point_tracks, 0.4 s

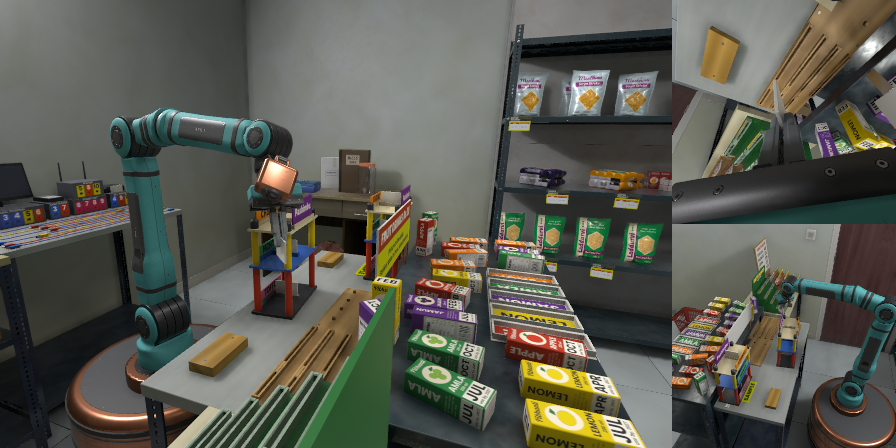R -118 37 777, 14 98 -13, 92 -8 39, 2. Base. Camera 458, 1 -97 -24
0: (273.2, 186.0, 0.793)
1: (274.7, 240.7, 0.773)
2: (285.0, 239.7, 0.782)
base: (0.000, 0.000, 0.000)

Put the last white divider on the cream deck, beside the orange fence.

0: (258.1, 153.3, 0.860)
1: (267.1, 202.4, 0.847)
2: (274.4, 201.4, 0.860)
